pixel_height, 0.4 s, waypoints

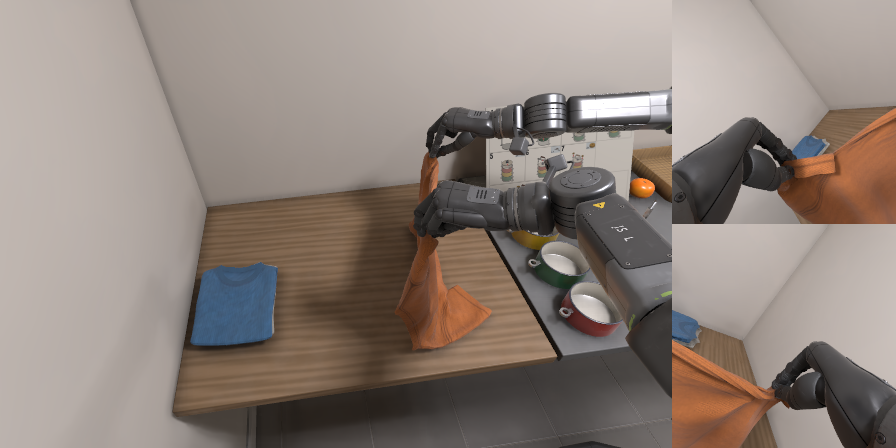R 198 488 728, -46 86 22, -77 -51 37, 0, tips 13 40 125, 23 45 124, 6 52 126, -10 43 56, -22 42 51. L 131 450 450, -44 88 19, 81 47 -35, 0, tips 14 -36 125, 25 -47 125, 7 -50 126, -10 -43 56, -22 -41 51. Base. Camera 764, -3 69 72, 100 4 0

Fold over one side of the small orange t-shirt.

R438153276500497500500t508546472i494482490m497478486r500500500l500500501 L436232315500498500500t504477491i496509497m498512493r500500500l500500500 B513508492
